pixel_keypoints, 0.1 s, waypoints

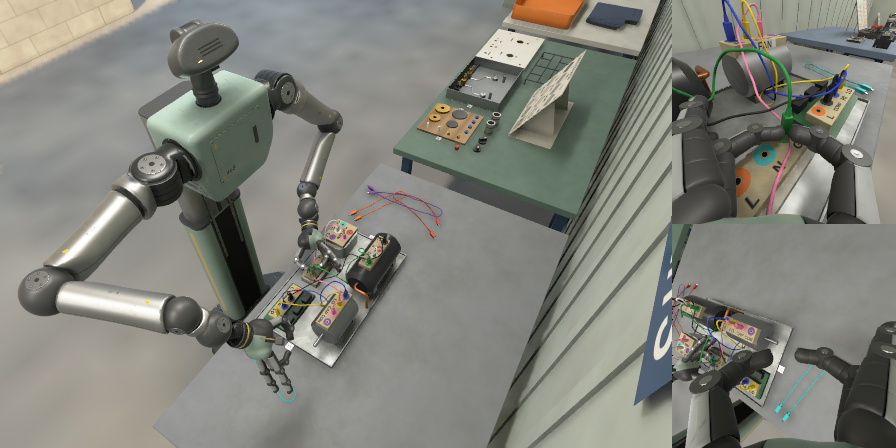R -111 303 1068, 64 35 69, -10 92 -38, 22, tips 0 -21 129, 23 101 131, 0 19 130, -23 103 129. L -77 155 1448, 10 89 -44, -99 11 0, 4, tips 0 14 130, 23 -88 140, 0 -7 129, -23 -86 141. Base. Camera 1247, -4 -66 -75

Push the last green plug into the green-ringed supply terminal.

R418668500456669499453690501t500501500i500502498m500500500r500500500 L474519501470569501484566501t500508500i500485489m500485502r500483487 B500501500
